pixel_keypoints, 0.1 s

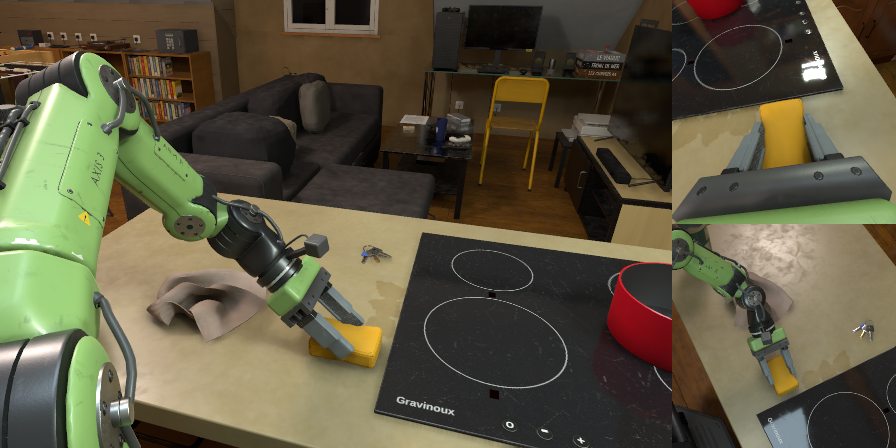R 17 162 685, 71 69 12, -28 42 -86, 53. Camera 478, 1 -90 -44

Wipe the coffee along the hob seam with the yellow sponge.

R452581500519634515501697482
